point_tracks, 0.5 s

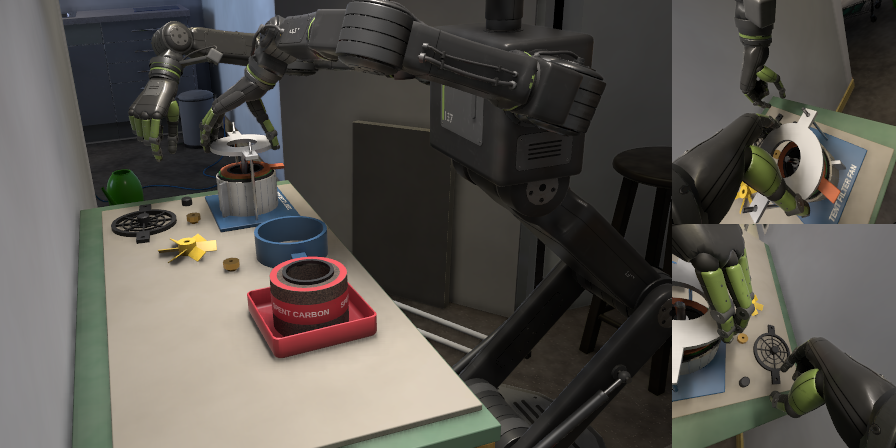R -335 -143 1356, 4 92 39, -30 38 -88, 19, tips 15 23 124, 16 71 125, 6 43 74, -10 40 66, -22 39 60. L -178 -149 1298, 5 91 42, 97 5 -24, 96, tips 15 19 120, 21 -110 122, 4 -109 124, -12 -104 121, -28 -102 103. Base. Camera 486, -4 -92 -38
0: (155.6, 89.0, 1.310)
1: (169.5, 147.1, 1.373)
2: (159.1, 152.8, 1.339)
3: (0.015, 0.023, 0.124)
4: (0.016, 0.071, 0.125)
5: (0.006, 0.043, 0.074)
6: (-0.010, 0.040, 0.066)
7: (-0.022, 0.039, 0.060)
10: (233.0, 80.1, 1.248)
11: (269.7, 144.3, 1.284)
12: (211.8, 142.8, 1.312)
13: (0.015, 0.019, 0.120)
14: (0.021, -0.110, 0.122)
15: (0.004, -0.109, 0.124)
16: (-0.012, -0.104, 0.121)
17: (-0.028, -0.102, 0.103)
base: (0.000, 0.000, 0.000)

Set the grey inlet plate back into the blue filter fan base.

0: (155.5, 89.1, 1.309)
1: (169.4, 147.2, 1.373)
2: (159.0, 152.9, 1.338)
5: (0.006, 0.044, 0.074)
6: (-0.010, 0.040, 0.065)
7: (-0.021, 0.039, 0.060)
10: (235.5, 103.8, 1.265)
11: (271.6, 166.5, 1.301)
12: (214.4, 164.5, 1.329)
13: (0.012, 0.005, 0.123)
14: (0.020, -0.094, 0.126)
15: (0.004, -0.101, 0.126)
16: (-0.011, -0.100, 0.123)
